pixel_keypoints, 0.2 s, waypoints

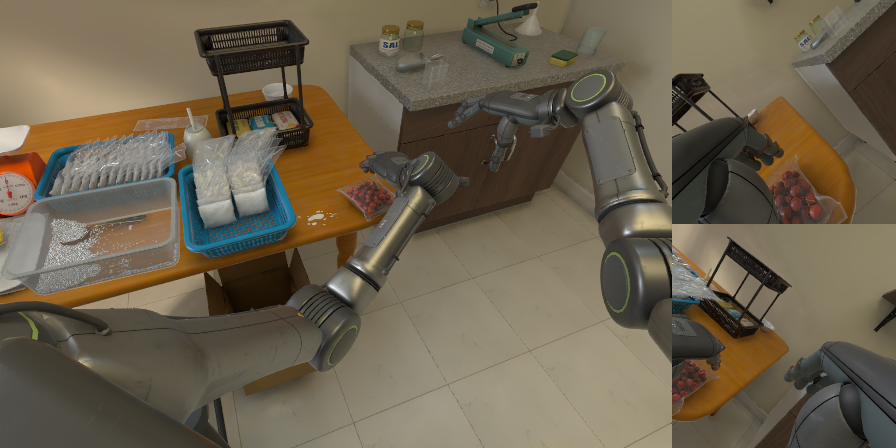R 310 -181 796, -19 47 86, -54 -78 30, 114, tips 18 -13 147, 25 124 148, 5 125 149, -15 125 145, -33 123 122. L 125 -83 893, -18 46 87, 23 88 -42, 114, tips 18 13 147, 25 -125 148, 5 -125 149, -15 -125 145, -33 -123 122. Camera 621, 0 -71 -71

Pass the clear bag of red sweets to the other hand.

R669317500t500500500 L565404499556482499541415499t500500500i500501500m500500500r500500500l500500501
